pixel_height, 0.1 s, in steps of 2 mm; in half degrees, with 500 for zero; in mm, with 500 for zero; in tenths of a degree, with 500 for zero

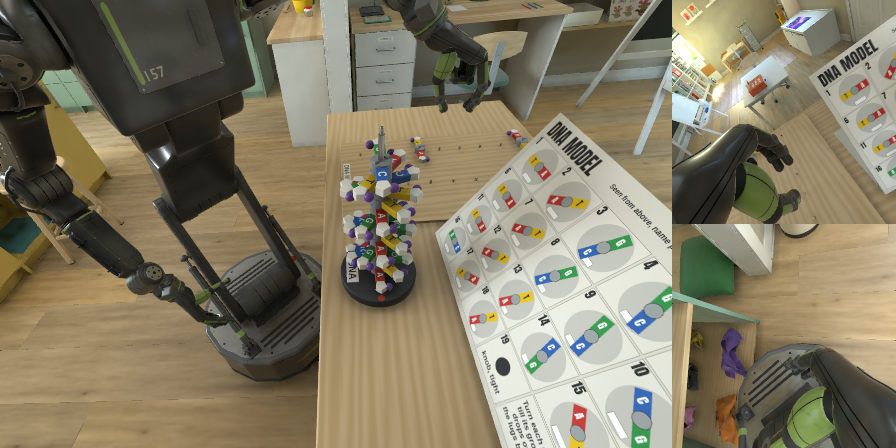R -376 762 460, 70 48 53, -4 77 -64, 96, tips 15 -12 123, 21 106 124, 4 106 125, -13 107 122, -28 104 102. L 204 270 559, 3 100 -9, -100 3 2, 29, tips 15 -25 124, 24 -69 125, 6 -69 126, -10 -40 66, -22 -39 59. Base. Camera 1307, -6 71 70, 100 8 0

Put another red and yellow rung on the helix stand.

R227300273 L468105508500499500501t500500500i500500500m500500500r500500500l500500500 B500500500
